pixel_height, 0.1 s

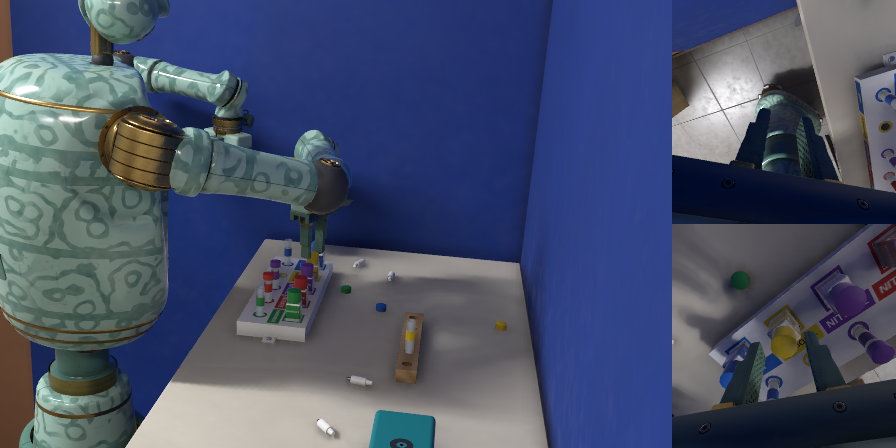R -15 638 1768, 0 100 0, -54 0 -84, 40. L -218 555 1944, -1 100 0, 77 1 -64, 28. Base. Camera 731, 2 31 95, 100 -5 0

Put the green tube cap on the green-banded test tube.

R320242107500494500500 L226183176 B500500500
